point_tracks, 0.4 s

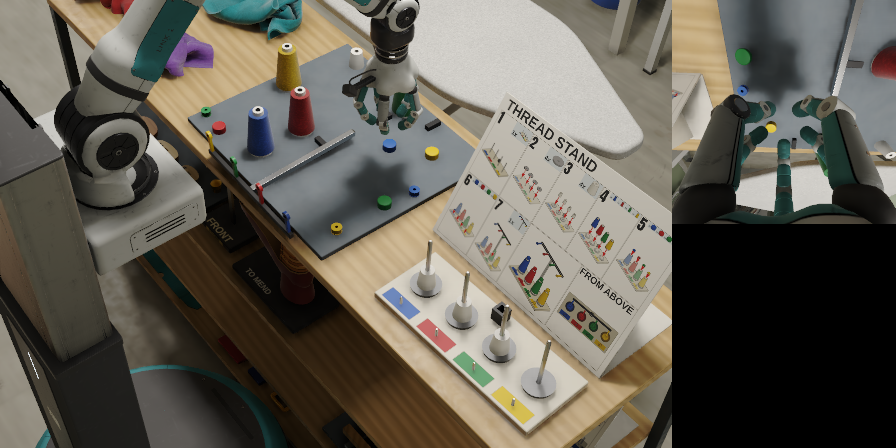R 99 -202 1908, 0 67 74, 25 -71 65, 44, tips 0 -29 147, 28 -9 147, 17 24 147, -18 24 147, -28 -9 146. Base. Camera 2259, 0 -67 -74
0: (389.8, 66.2, 1.819)
1: (383.8, 127.3, 1.887)
2: (391.1, 105.6, 1.928)
3: (0.000, -0.029, 0.147)
4: (0.028, -0.009, 0.147)
5: (0.017, 0.024, 0.147)
6: (-0.018, 0.024, 0.147)
7: (-0.028, -0.009, 0.146)
base: (0.000, 0.000, 0.000)

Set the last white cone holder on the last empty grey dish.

0: (378.1, 33.4, 1.895)
1: (372.7, 93.0, 1.963)
2: (380.0, 72.9, 2.005)
